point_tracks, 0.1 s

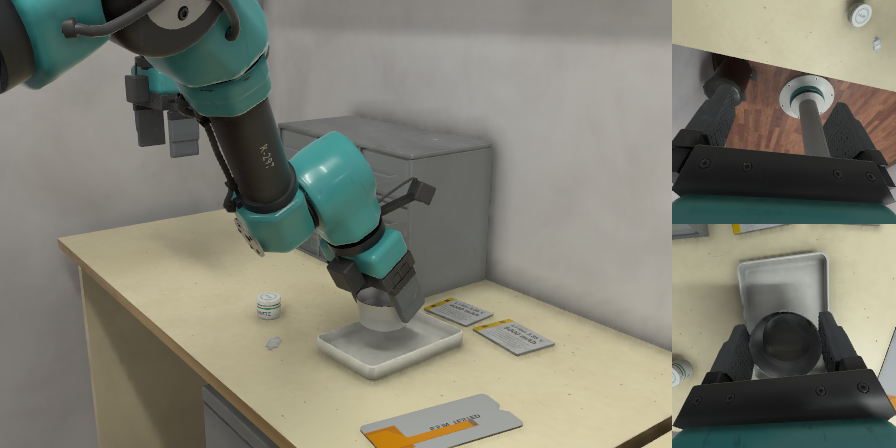R 63 89 897, 37 73 57, 68 20 -71, 67. L -234 -114 1009, 0 96 28, 61 22 -76, 94. Camera 414, -1 -96 -28
0: (350.9, 224.0, 0.830)
1: (361.4, 286.2, 0.928)
2: (412.4, 305.4, 0.867)
10: (160.0, 52.2, 0.975)
11: (184.9, 146.9, 0.966)
12: (149.3, 135.6, 1.053)

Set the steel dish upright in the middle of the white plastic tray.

0: (348.5, 224.3, 0.832)
1: (360.7, 287.0, 0.928)
2: (407.8, 304.8, 0.871)
10: (159.9, 52.2, 0.975)
11: (184.8, 146.9, 0.966)
12: (149.2, 135.6, 1.053)
